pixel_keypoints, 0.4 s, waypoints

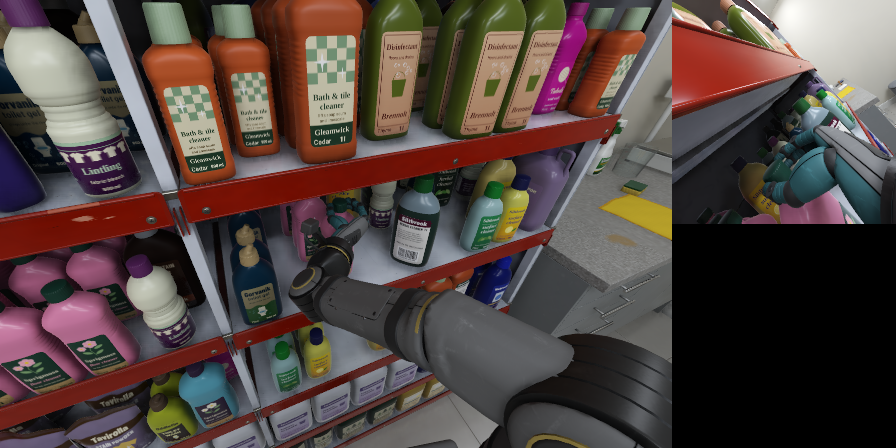R 10 -37 578, -33 -59 74, 95 -18 27, 25, tips 13 19 105, 20 57 105, 4 57 105. Base. Head -9 37. Camera 1573, 0 -80 -60

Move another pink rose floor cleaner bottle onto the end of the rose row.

R495525517478469525491468513t503518495i499492498m500492497 B500500500 E500500
